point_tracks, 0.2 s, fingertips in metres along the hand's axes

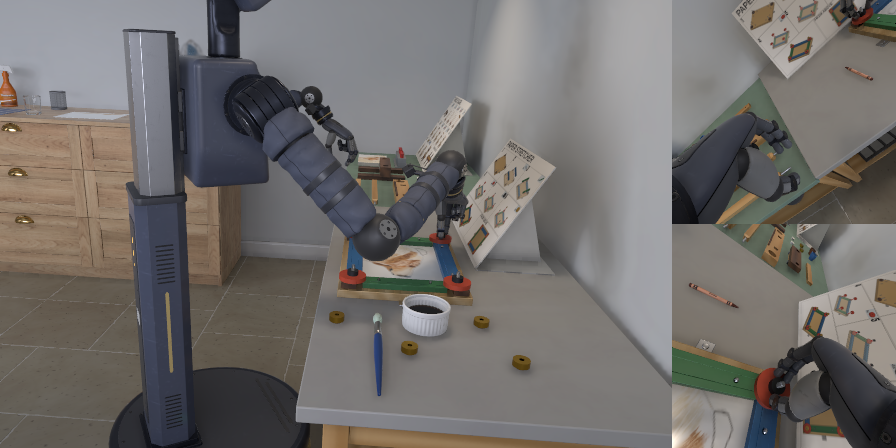R 278 18 1424, -4 95 31, 32 -28 91, 22, tips 15 26 125, 24 63 126, 7 62 125, -10 43 56, -22 42 51. L 13 -205 1773, -5 95 31, -99 -9 13, 34, tips 15 -22 124, 24 -71 125, 7 -71 125, -10 -40 66, -22 -39 60. Base. Camera 501, 4 -95 -31
0: (445.9, 185.3, 1.387)
1: (439.9, 232.2, 1.405)
2: (442.2, 227.5, 1.443)
3 thumb: (0.015, 0.026, 0.125)
4 index: (0.024, 0.063, 0.126)
5 middle: (0.007, 0.062, 0.125)
6 ring: (-0.010, 0.043, 0.056)
7 little: (-0.022, 0.042, 0.051)
10: (340.7, 122.9, 1.736)
11: (330.7, 159.4, 1.777)
12: (347.2, 160.6, 1.770)
13 thumb: (0.015, -0.022, 0.124)
14 index: (0.024, -0.071, 0.125)
15 middle: (0.007, -0.071, 0.125)
16 ring: (-0.010, -0.040, 0.066)
17 little: (-0.022, -0.039, 0.060)
base: (0.000, 0.000, 0.000)

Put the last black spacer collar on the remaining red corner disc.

0: (446.0, 185.2, 1.387)
1: (439.6, 233.1, 1.397)
2: (442.7, 226.4, 1.451)
3 thumb: (0.015, 0.018, 0.125)
4 index: (0.024, 0.073, 0.126)
5 middle: (0.007, 0.073, 0.125)
6 ring: (-0.010, 0.043, 0.059)
7 little: (-0.022, 0.041, 0.054)
10: (340.8, 122.9, 1.736)
11: (330.8, 159.4, 1.777)
12: (347.3, 160.6, 1.770)
16 ring: (-0.010, -0.040, 0.065)
